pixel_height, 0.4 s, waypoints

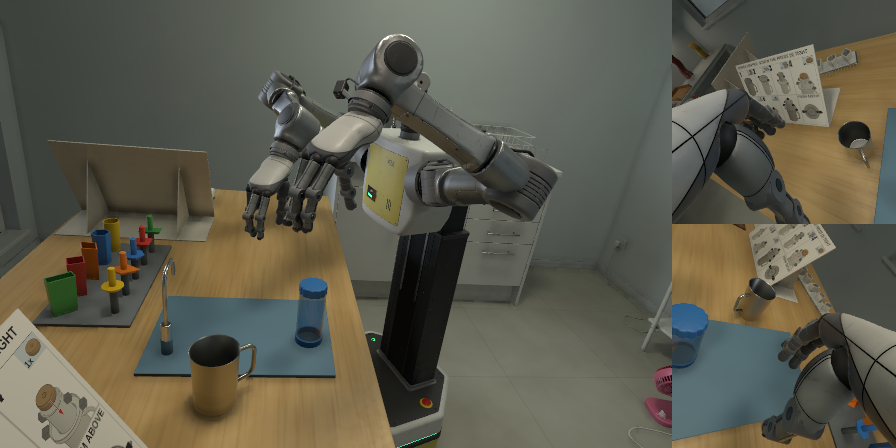R -106 391 891, 0 100 1, -48 1 -88, 70, tips 12 8 134, 26 94 136, 7 94 135, -11 44 71. L 4 236 616, 0 100 0, 63 0 78, 104, tips 9 10 133, 25 -112 135, 6 -113 135, -11 -113 131. Base. Camera 601, 4 39 92, 99 -10 0

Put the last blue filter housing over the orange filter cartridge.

R268230196499498499501t500500500m500500500r500500500 L322208365 B500500500
